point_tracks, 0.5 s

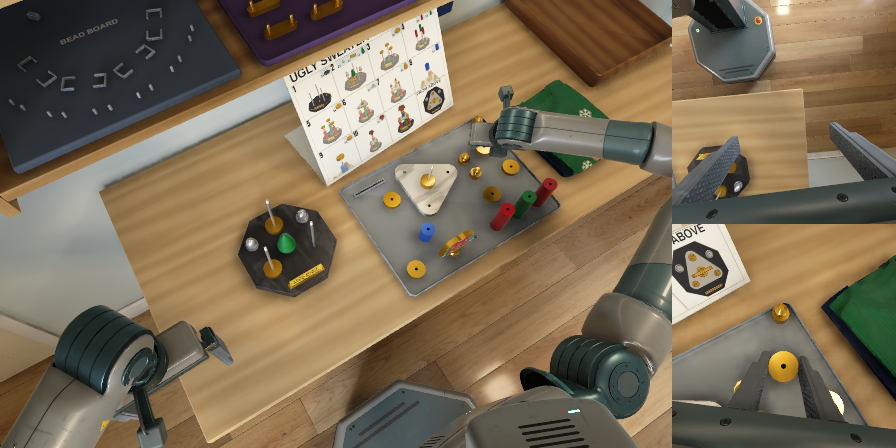R 375 -200 1218, 6 -3 100, 99 11 -6, 40. L -224 234 712, 1 42 91, -84 50 -23, 128. Base. Camera 1054, -1 -42 -91
0: (496.6, 136.8, 1.099)
1: (471.7, 142.5, 1.220)
2: (495.9, 144.9, 1.217)
10: (154.2, 369.8, 0.603)
11: (135.8, 411.6, 0.695)
12: (227.1, 353.8, 0.728)
base: (0.000, 0.000, 0.000)

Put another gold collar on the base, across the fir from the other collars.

0: (482.3, 134.2, 1.017)
1: (454.2, 142.8, 1.136)
2: (475.2, 141.0, 1.138)
10: (154.2, 370.2, 0.603)
11: (135.9, 411.9, 0.695)
12: (227.2, 354.0, 0.728)
